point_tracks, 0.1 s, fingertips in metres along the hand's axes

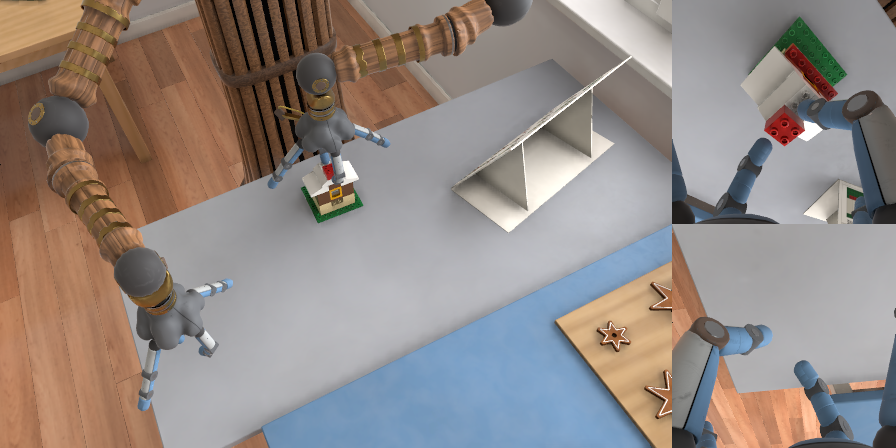R -297 244 1190, 9 58 81, 88 32 -34, 41, tips 0 -31 179, 144 0 159, 0 30 178, -146 0 158. L -13 -135 1397, 9 59 80, -37 -73 58, 47, tips 0 33 179, 145 0 158, 0 -33 179, -145 0 158. Base. Camera 1197, -9 -58 -81
0: (170.8, 315.6, 1.093)
1: (177.8, 336.5, 1.200)
2: (201.7, 348.2, 1.180)
3 thumb: (0.000, -0.031, 0.179)
4 index: (0.144, 0.000, 0.159)
5 middle: (0.000, 0.030, 0.178)
6 ring: (-0.146, 0.000, 0.158)
10: (324.1, 130.9, 1.301)
11: (324.5, 157.6, 1.416)
12: (334.6, 176.2, 1.377)
13 thumb: (0.000, 0.033, 0.179)
14 index: (0.145, 0.000, 0.158)
15 middle: (0.000, -0.033, 0.179)
16 ring: (-0.145, 0.000, 0.158)
base: (0.000, 0.000, 0.000)

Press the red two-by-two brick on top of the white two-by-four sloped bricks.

0: (170.9, 315.6, 1.093)
1: (177.9, 336.5, 1.200)
2: (201.7, 348.2, 1.180)
4 index: (0.147, 0.000, 0.157)
5 middle: (0.000, 0.029, 0.178)
10: (323.7, 129.8, 1.299)
11: (324.2, 156.6, 1.414)
12: (334.2, 175.3, 1.376)
14 index: (0.146, 0.000, 0.157)
15 middle: (0.000, -0.034, 0.179)
16 ring: (-0.146, 0.000, 0.158)
